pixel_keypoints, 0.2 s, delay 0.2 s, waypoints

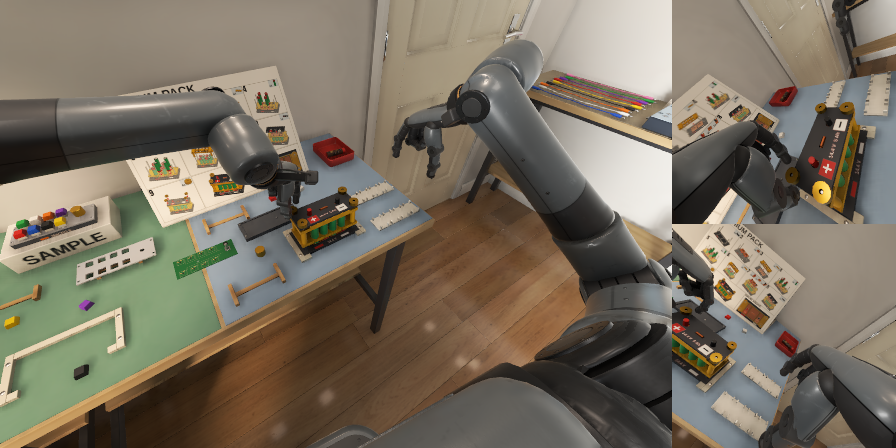R 168 -137 579, -1 69 73, -53 -62 57, 53, tips 17 -1 124, 28 93 126, 6 44 75, -13 40 67. L -100 -40 585, 0 68 73, -6 73 -68, 17, tips 17 -23 123, 26 -70 125, 6 -43 75, -13 -40 66. Base. Camera 504, 0 -69 -73

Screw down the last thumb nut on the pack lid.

R592318499589415503567392496t500500500i500499500m500500500r500500499 L447393466455478467454457476t500500501i500500500m500500500r500500501 B500500500
